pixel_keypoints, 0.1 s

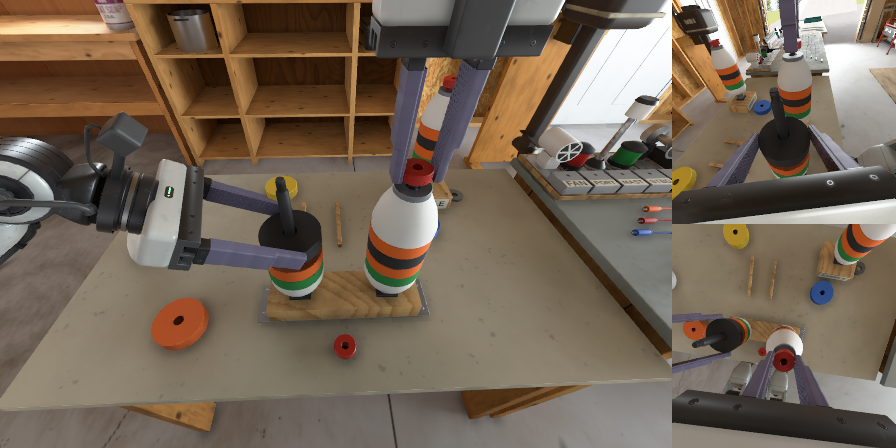R 94 -64 305, 0 69 72, 100 -3 4, 36. L -69 13 377, 80 20 57, 30 69 -66, 89. Base. Head 0 46. Camera 489, 0 -69 -72

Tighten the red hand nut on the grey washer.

R612238502561411524599425479 L365497527462575509445478539 B500500500
